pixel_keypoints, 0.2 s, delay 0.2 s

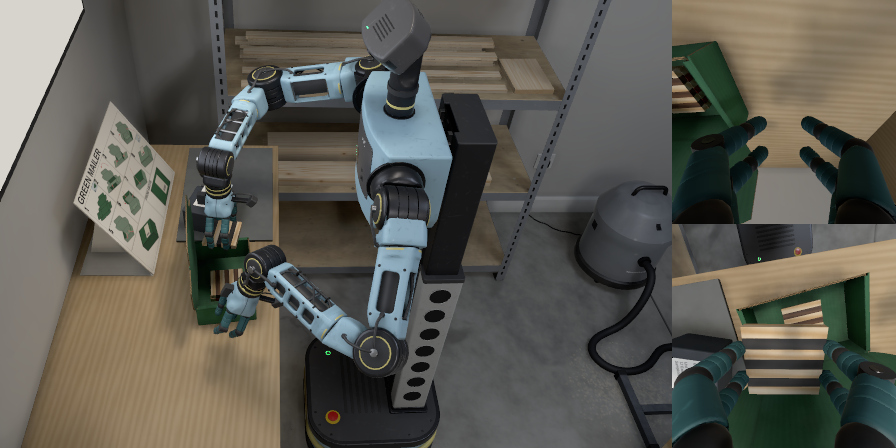R -285 17 1595, -6 70 71, -7 70 -71, 78, tips 18 -47 131, 19 48 131, -19 47 131, -19 -47 131. L -252 224 1455, -47 64 60, 7 71 -70, 35, tips 19 25 131, 19 -26 131, -19 -25 131, -19 26 131. Base. Camera 1324, 6 -71 -70

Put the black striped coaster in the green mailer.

R385502509387535505388571512t500518500i500472498m500472498r500526499 L410599500389661498391628502t500500500i500501500m500500500r500500500 B500500500
